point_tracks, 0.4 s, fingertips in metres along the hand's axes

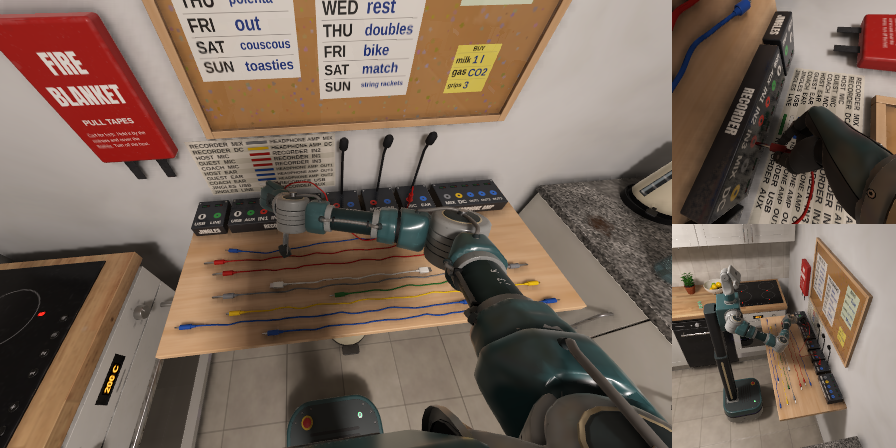R -149 -75 728, 23 -23 95, -96 -22 18, 2, tips 15 35 125, 17 58 125, 7 45 63, -10 43 56, -22 41 51. Base. Head -7 52. Camera 1547, 0 -62 -79
0: (264.6, 204.1, 0.615)
1: (288.3, 198.6, 0.726)
2: (281.6, 197.1, 0.730)
3 thumb: (0.015, 0.035, 0.125)
4 index: (0.017, 0.058, 0.125)
5 middle: (0.007, 0.045, 0.063)
6 ring: (-0.010, 0.043, 0.056)
7 little: (-0.022, 0.041, 0.051)
base: (0.000, 0.000, 0.000)
head: (-0.121, 0.900)

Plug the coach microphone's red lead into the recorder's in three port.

0: (264.9, 204.1, 0.616)
1: (288.0, 199.0, 0.729)
2: (281.8, 197.6, 0.732)
3 thumb: (0.017, 0.050, 0.120)
4 index: (0.019, 0.044, 0.120)
6 ring: (-0.011, 0.043, 0.056)
